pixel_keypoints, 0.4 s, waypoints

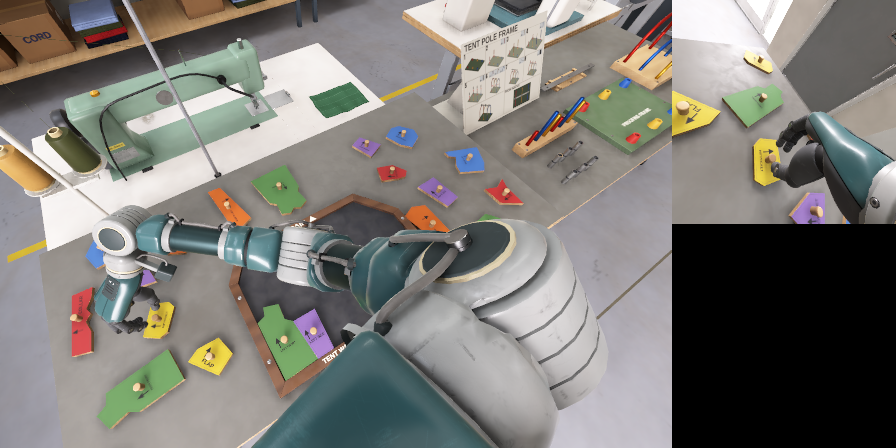R -405 193 630, 0 51 86, -51 74 -44, 22, tips 16 28 125, 24 65 125, 7 65 125, -10 40 66, -21 39 59. Base. Head -44 59. Camera 697, 0 -51 -86

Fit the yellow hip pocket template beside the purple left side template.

R282614540323627531310648536t499502499i500499500m500500500r500500500l500500500 B500500500
